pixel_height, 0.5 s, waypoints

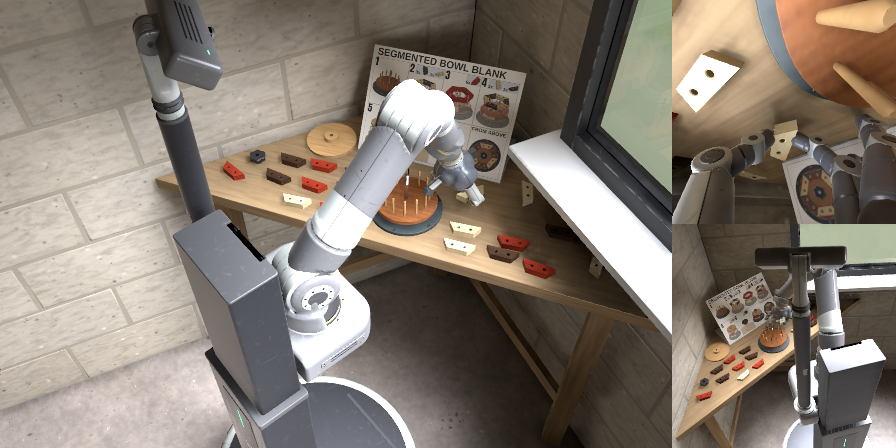R 271 1318 1261, 31 93 22, -52 -3 86, 20, tips 0 -24 175, 30 100 174, 0 20 176, -30 100 174. Base. Camera 1355, -4 75 66, 100 6 0

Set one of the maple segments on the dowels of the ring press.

R444167126500495501485t500518493i500492504m500474489r500492504 B500500500
